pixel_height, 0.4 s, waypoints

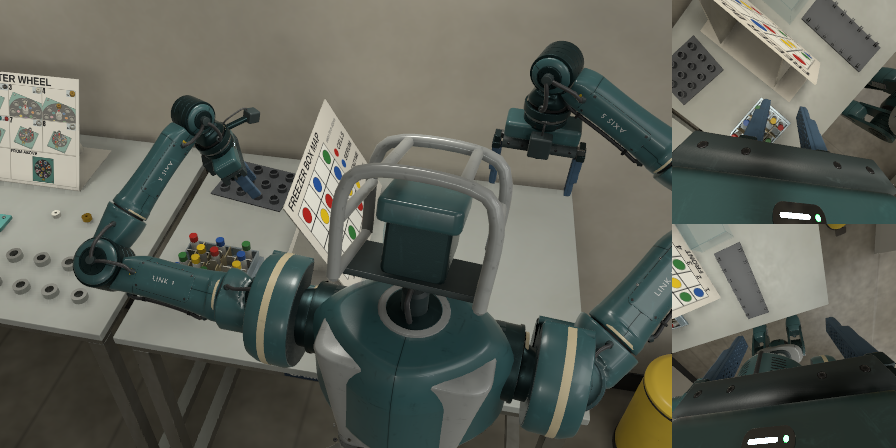R 308 676 830, 0 100 0, 95 0 -30, 110. L -187 814 1004, 38 91 18, 27 7 -96, 38. Base. Camera 1122, -1 68 73, 100 2 0

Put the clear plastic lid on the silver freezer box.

R529180447 L305150345497473488505 B500500500
